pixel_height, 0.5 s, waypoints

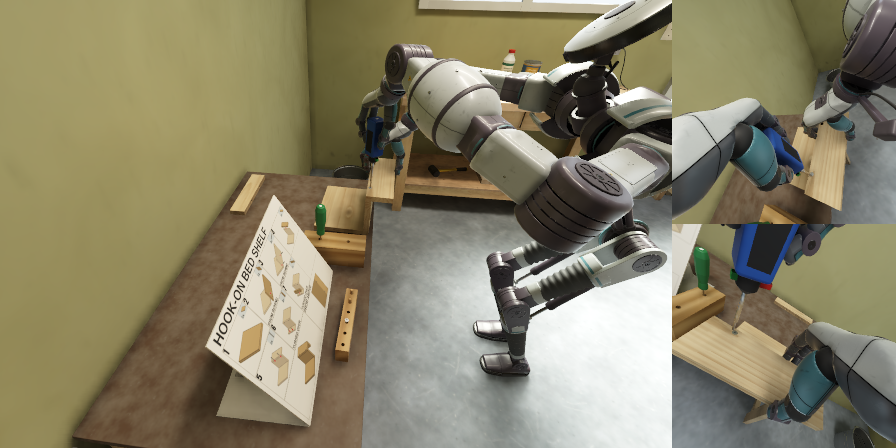R 167 566 1016, 0 100 -2, -99 1 15, 78, tips 21 8 153, 29 106 154, 6 106 154. L 120 404 903, -1 100 -2, 52 -1 -85, 35, tips 17 -29 153, 31 -84 154, 6 -85 154. Base. Camera 727, 1 62 78, 100 -1 0

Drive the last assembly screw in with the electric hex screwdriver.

R381169157500499499485t500550490i500468496m501484498 L375138324500493500485t511454482i499529489m500516494 B500500500
